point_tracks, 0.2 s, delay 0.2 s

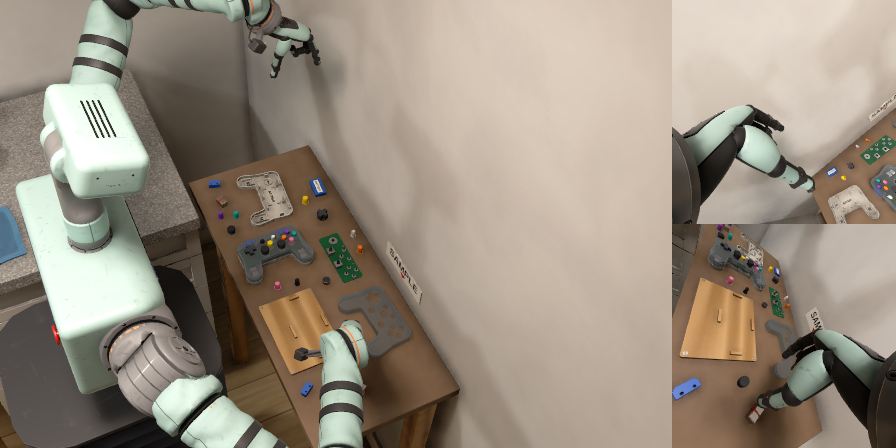R 21 250 1533, -3 63 78, 26 -75 61, 40, tips 13 3 105, 13 75 105, 5 37 62. L -75 -294 1464, -2 62 78, -90 33 -29, 52, tips 13 5 105, 13 -83 106, 5 -36 62. Base. Camera 1452, 3 -63 -78
0: (348.4, 318.2, 1.440)
1: (341.8, 364.2, 1.515)
2: (349.7, 337.9, 1.552)
3: (0.013, 0.003, 0.105)
4: (0.013, 0.075, 0.105)
5: (0.005, 0.037, 0.062)
10: (294.0, 11.4, 1.370)
11: (277.3, 70.3, 1.454)
12: (312.5, 59.9, 1.475)
13: (0.013, 0.005, 0.105)
14: (0.013, -0.083, 0.106)
15: (0.005, -0.036, 0.062)
base: (0.000, 0.000, 0.000)

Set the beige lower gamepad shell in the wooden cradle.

0: (364.4, 348.1, 1.456)
1: (356.2, 386.7, 1.539)
2: (364.9, 370.9, 1.561)
3: (0.013, 0.016, 0.104)
4: (0.013, 0.061, 0.105)
5: (0.005, 0.037, 0.061)
10: (287.5, 52.6, 1.465)
11: (270.9, 105.5, 1.548)
12: (305.8, 95.9, 1.569)
13: (0.013, 0.007, 0.104)
14: (0.013, -0.085, 0.105)
15: (0.005, -0.036, 0.063)
